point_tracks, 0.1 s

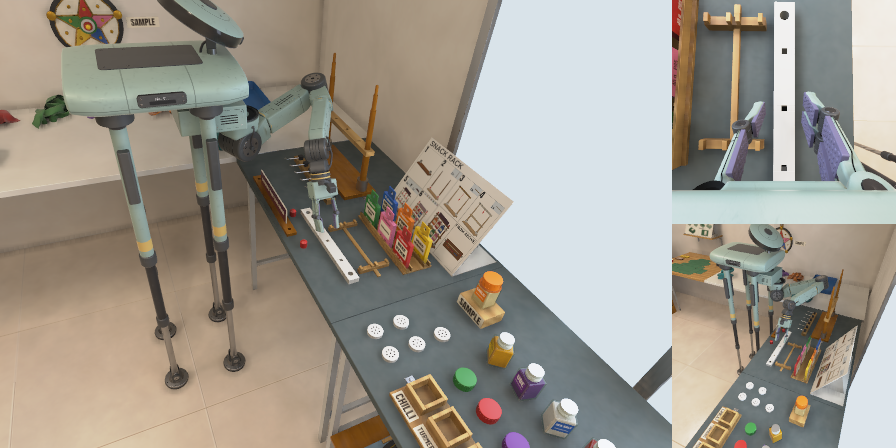R -27 2 1430, 14 97 20, -89 21 -40, 48. Base. Camera 1772, 9 -78 -62
0: (321.4, 187.6, 1.406)
1: (335.9, 221.4, 1.444)
2: (317.4, 225.8, 1.417)
base: (0.000, 0.000, 0.000)

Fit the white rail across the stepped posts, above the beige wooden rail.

0: (321.9, 191.2, 1.408)
1: (336.3, 224.9, 1.446)
2: (317.8, 229.3, 1.419)
